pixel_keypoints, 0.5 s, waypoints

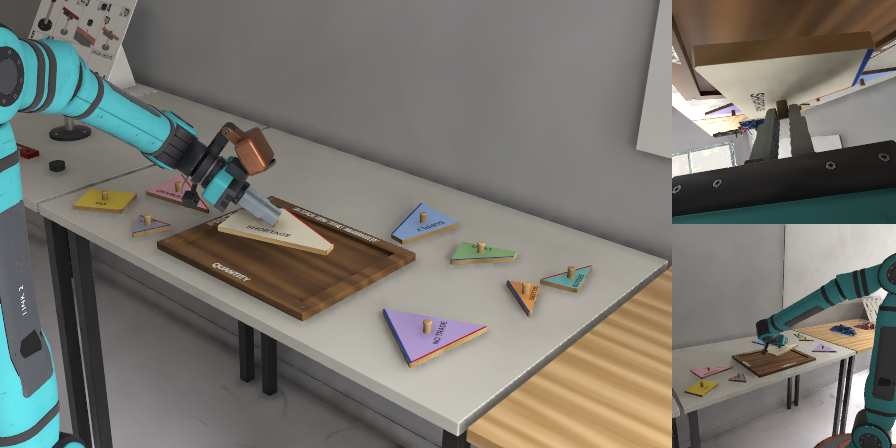R -113 -16 1623, 80 58 13, 16 -42 89, 13. Base. Camera 776, 1 -90 -43

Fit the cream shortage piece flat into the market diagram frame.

R382455502428528490434521482 B500500500
